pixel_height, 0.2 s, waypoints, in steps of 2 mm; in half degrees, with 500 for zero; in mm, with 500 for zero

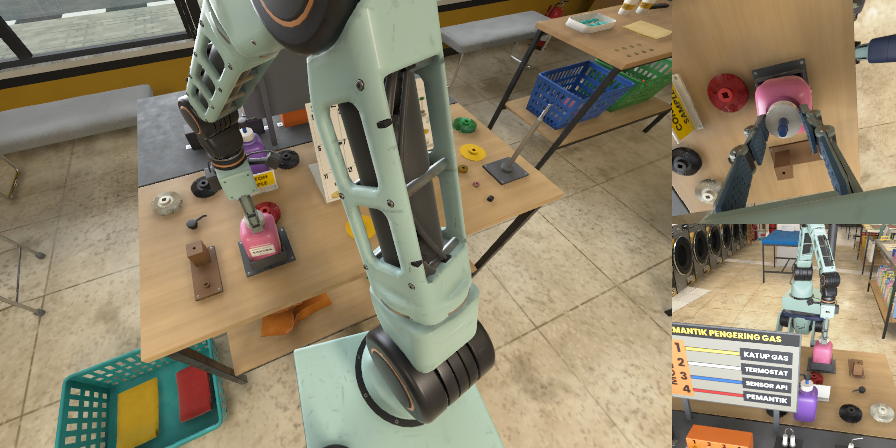R -200 537 399, 0 100 0, 43 0 -90, 45. Camera 1502, 0 82 58, 100 0 0

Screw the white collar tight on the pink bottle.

R252216483500525500492
